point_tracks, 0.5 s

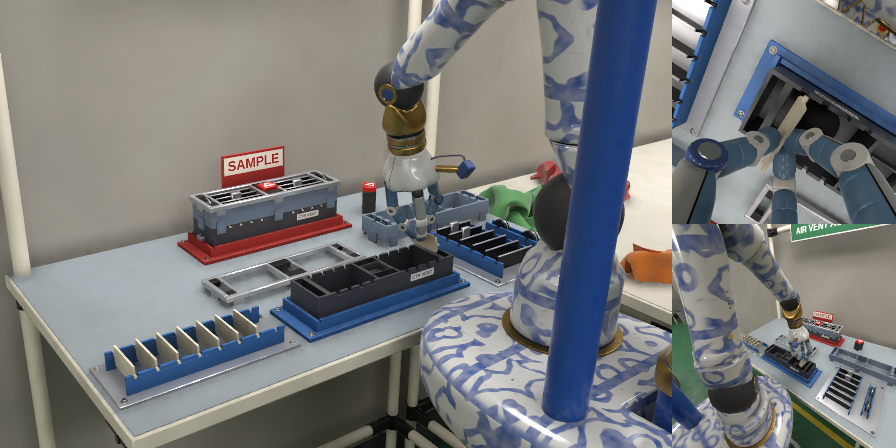R 136 10 1247, 17 86 48, -79 41 -46, 2, tips 0 -12 147, 6 4 147, -7 5 147. Base. Camera 563, 2 -93 -37
0: (409.0, 163.8, 1.189)
1: (423.1, 226.4, 1.252)
2: (413.0, 232.1, 1.242)
3: (0.000, -0.012, 0.147)
4: (0.006, 0.004, 0.147)
5: (-0.007, 0.005, 0.147)
base: (0.000, 0.000, 0.000)

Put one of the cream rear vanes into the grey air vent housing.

0: (406.3, 179.5, 1.199)
1: (421.3, 239.9, 1.264)
2: (412.4, 245.3, 1.255)
3: (0.000, -0.009, 0.145)
4: (0.003, 0.001, 0.145)
5: (-0.004, 0.003, 0.145)
